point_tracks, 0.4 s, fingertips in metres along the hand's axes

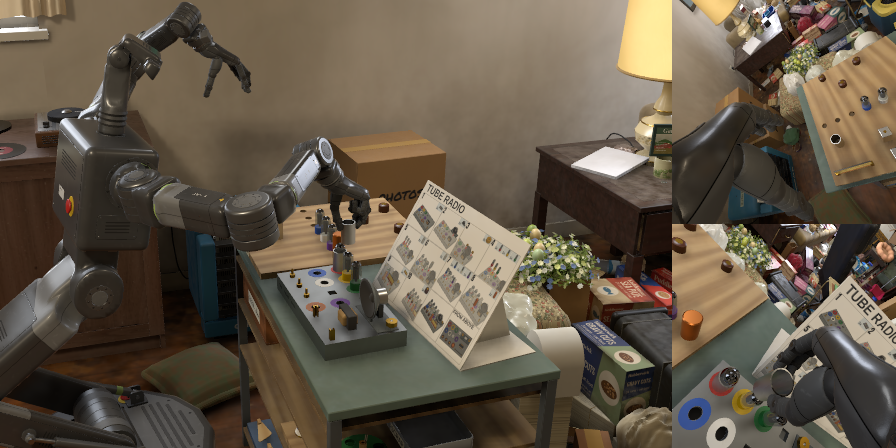R 30 -2 2099, 0 92 40, 86 -20 47, 26, tips 14 24 124, 24 65 126, 6 65 125, -10 42 56, -22 42 51. L -294 -360 2379, -1 92 39, -88 18 -44, 96, tips 15 12 123, 21 -106 124, 4 -106 125, -13 -107 122, -28 -104 102. Base. Camera 1006, 1 -92 -39
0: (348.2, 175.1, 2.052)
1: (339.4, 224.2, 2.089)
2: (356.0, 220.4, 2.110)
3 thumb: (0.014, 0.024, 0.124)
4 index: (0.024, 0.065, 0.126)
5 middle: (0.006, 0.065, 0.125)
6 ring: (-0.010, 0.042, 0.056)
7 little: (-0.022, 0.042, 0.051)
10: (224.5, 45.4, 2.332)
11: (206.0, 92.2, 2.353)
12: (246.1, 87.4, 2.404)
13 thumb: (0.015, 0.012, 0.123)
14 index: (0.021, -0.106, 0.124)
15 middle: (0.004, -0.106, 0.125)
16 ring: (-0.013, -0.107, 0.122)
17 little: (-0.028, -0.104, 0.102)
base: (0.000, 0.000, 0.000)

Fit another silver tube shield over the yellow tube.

0: (347.3, 183.6, 2.048)
1: (341.0, 232.1, 2.088)
2: (352.6, 229.5, 2.102)
3 thumb: (0.018, 0.052, 0.115)
4 index: (0.021, 0.049, 0.121)
5 middle: (0.006, 0.053, 0.120)
6 ring: (-0.010, 0.042, 0.057)
10: (224.7, 45.6, 2.332)
11: (206.2, 92.3, 2.354)
12: (246.3, 87.6, 2.404)
base: (0.000, 0.000, 0.001)
